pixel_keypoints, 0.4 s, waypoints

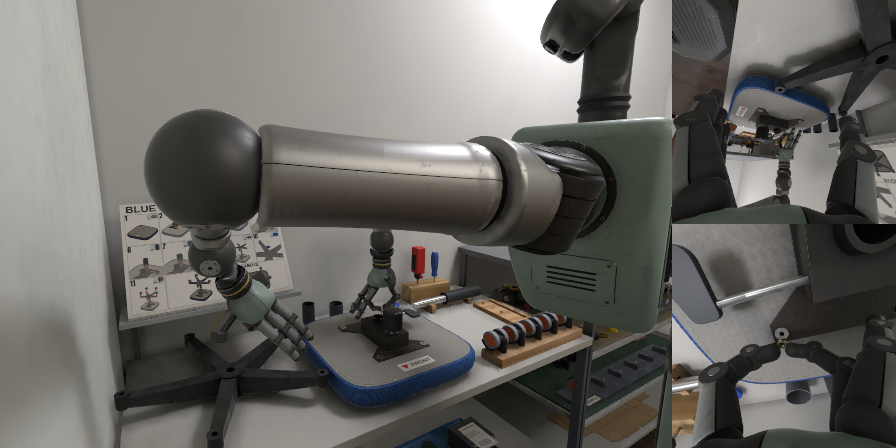R 148 280 1176, 2 99 17, -95 7 -30, 4, tips 0 -13 129, 23 92 138, 0 9 131, -23 93 137. L -127 225 740, 35 75 57, -80 -8 60, 126, tips 0 76 145, 23 -74 147, 0 -74 147, -23 -74 147. Base. Camera 568, -2 -99 -17

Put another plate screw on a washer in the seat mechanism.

R544574504547627499543628502t500503500i500500500m500496499r500501499 L409606501 B500500499
